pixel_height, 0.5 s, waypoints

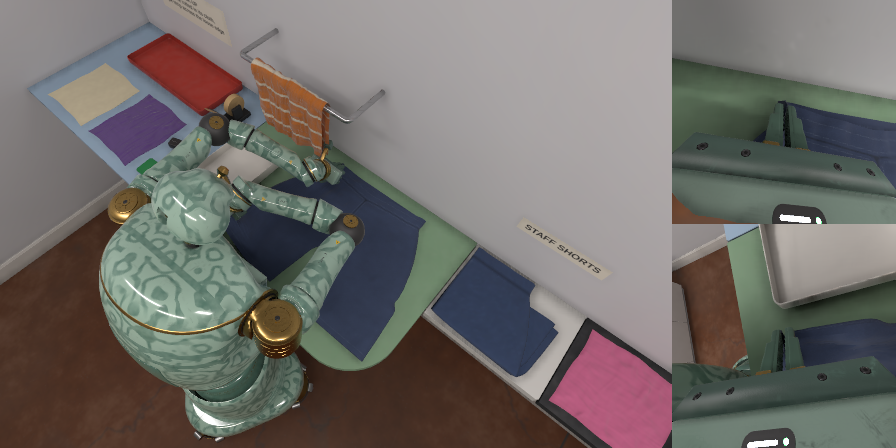R -345 1033 652, -47 85 25, 66 14 74, 6. L 6 1092 873, 45 65 61, 75 9 -65, 5. Base. Camera 1129, 0 86 51, 100 1 0

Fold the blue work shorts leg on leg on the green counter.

R228208145493501510495 L340164051507500507495 B500500500
